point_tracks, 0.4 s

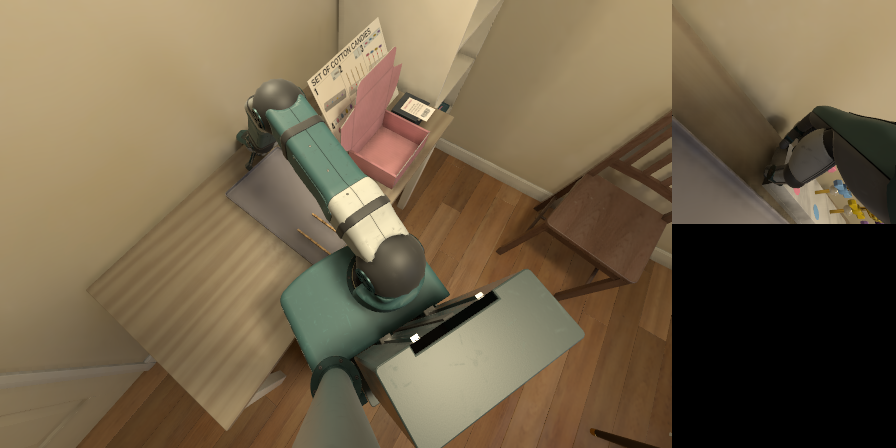R -317 -290 1050, 3 12 99, -77 -63 10, 20, tips 17 22 125, 15 71 126, 6 44 74. Base. Head -30 66. Camera 864, 0 -41 -91
0: (240.9, 134.0, 0.931)
1: (256.4, 150.9, 1.048)
2: (248.7, 144.6, 1.052)
3: (0.017, 0.022, 0.125)
4: (0.015, 0.071, 0.126)
5: (0.006, 0.044, 0.074)
base: (0.000, 0.000, 0.000)
head: (-0.515, 1.148)

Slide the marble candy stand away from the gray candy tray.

0: (249.9, 127.7, 0.948)
1: (265.2, 143.0, 1.066)
2: (257.5, 136.8, 1.069)
3: (0.010, 0.022, 0.125)
4: (0.014, 0.071, 0.125)
5: (0.006, 0.043, 0.075)
base: (0.000, 0.000, 0.001)
